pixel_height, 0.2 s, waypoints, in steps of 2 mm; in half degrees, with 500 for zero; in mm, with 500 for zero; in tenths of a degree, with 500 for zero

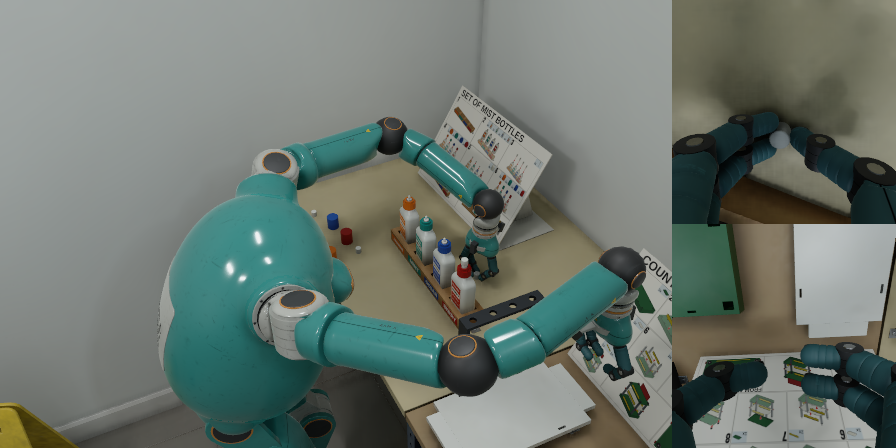R 398 1045 838, 1 100 -1, -37 1 93, 22, tips 0 -20 129, 12 19 131, -12 19 130. L 267 1281 1338, -5 100 5, 67 7 -74, 8, tips 0 13 145, 12 -12 146, -12 -13 146. Base. Camera 2078, -5 63 77, 100 8 0

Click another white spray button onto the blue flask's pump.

R599363516500500500501t500499500i500500500m500500500 L477272398500500500492t500492497i500506498m500507498 B500500500
